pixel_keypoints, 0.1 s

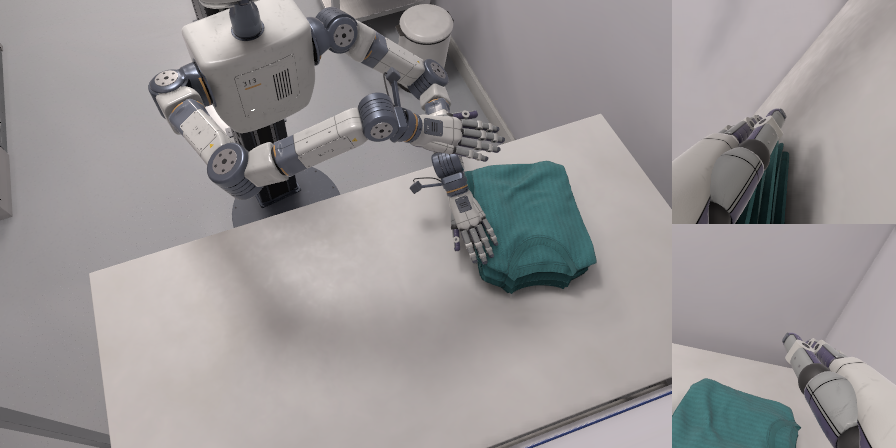R 250 -176 1153, 37 24 90, 93 -4 -37, 30, tips 55 104 74, 27 144 97, 5 154 102, -18 145 97, -40 123 85. L 358 44 1449, 30 68 67, -18 -64 74, 30, tips 56 -104 74, 27 -144 97, 4 -153 101, -18 -144 99, -40 -123 85. Base. Camera 1333, -4 -46 -89

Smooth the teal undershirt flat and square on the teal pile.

R602344500603380499623378501t500500500i500499501m500499501r500500500l500500500 L624478500626515498632530503t499500500i500501501m501501502r500498497l500501501 B500500500
